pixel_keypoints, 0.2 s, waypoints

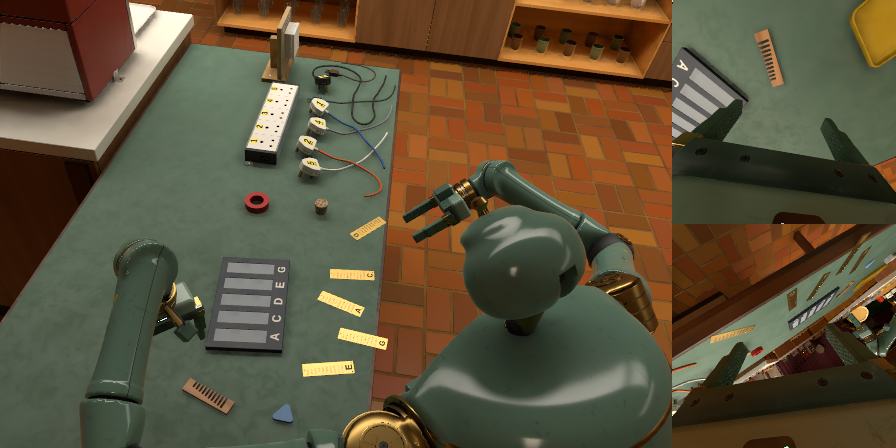R 174 5 1253, -85 51 14, 6 36 -93, 110. L -289 209 953, -7 71 70, -84 34 -42, 110. Camera 963, 7 -71 -70

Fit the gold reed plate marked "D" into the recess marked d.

R621465504569490504582522504 L321622505295710506368661505
